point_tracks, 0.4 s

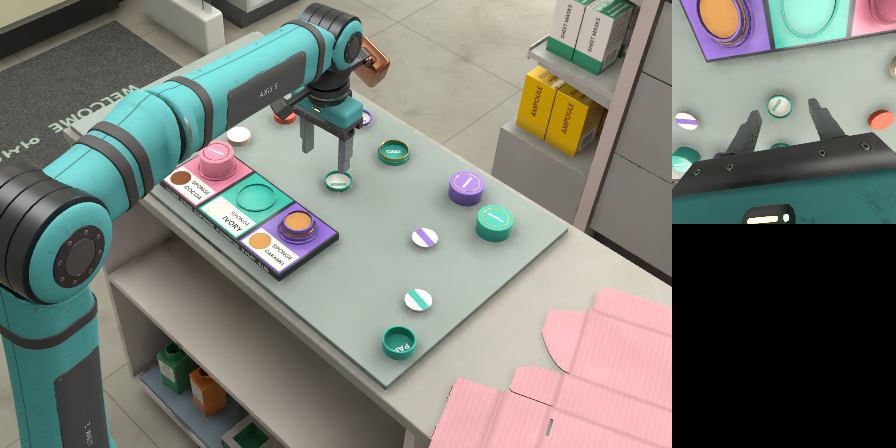R -17 -113 1411, -2 70 71, -77 -47 44, 66. Base. Camera 1014, 2 -70 -72
0: (325.8, 94.2, 1.325)
1: (345.1, 165.1, 1.392)
2: (305.0, 142.4, 1.429)
base: (0.000, 0.000, 0.000)

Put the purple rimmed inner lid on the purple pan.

0: (350.5, 52.5, 1.409)
1: (367.6, 121.2, 1.476)
2: (329.2, 100.7, 1.513)
